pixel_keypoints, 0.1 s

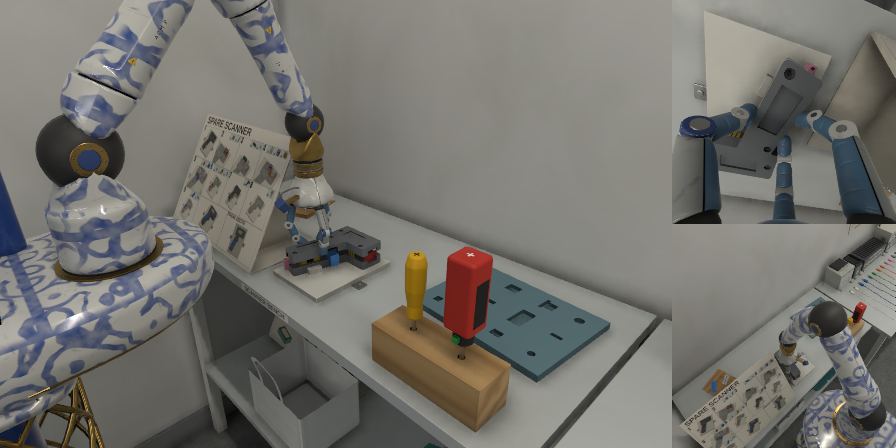R -46 34 989, 5 90 43, -45 -36 81, 40, tips 0 -42 146, 18 11 147, -18 11 147. Base. Camera 1303, -5 -91 -42

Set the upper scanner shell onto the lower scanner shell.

R473446502483531508473519495t500512497i495492497m505492497 B500500500
